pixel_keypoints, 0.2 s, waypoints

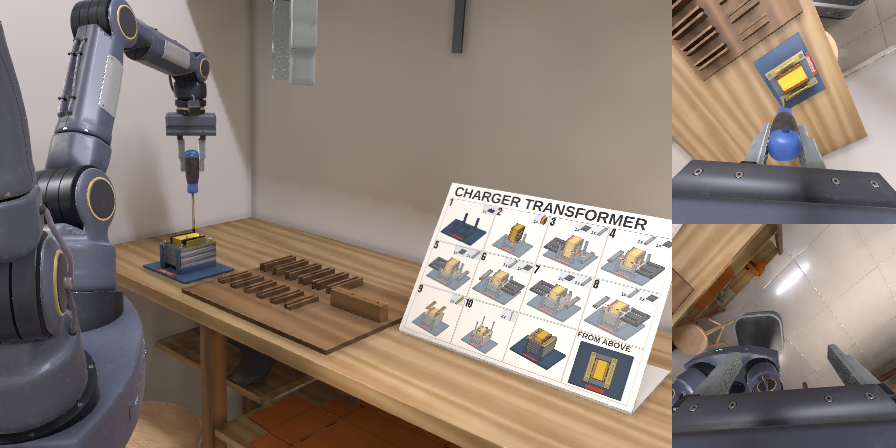R -40 -141 599, -3 97 25, 20 25 -95, 110. L -334 -135 1531, -3 96 27, -98 2 -21, 31. Base. Camera 493, 3 -97 -25

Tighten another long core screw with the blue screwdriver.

R457100500446265500466271500 L355331500347409500366409499 B500500500
